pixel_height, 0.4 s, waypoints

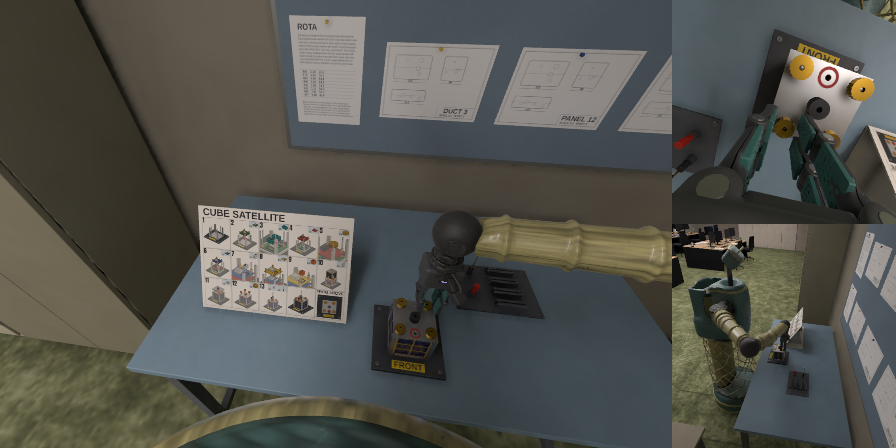R 224 604 374, 0 100 0, -99 0 11, 27. Base. Camera 748, 0 68 73, 100 0 0

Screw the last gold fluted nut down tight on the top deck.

R427301138500425499485 B500500500
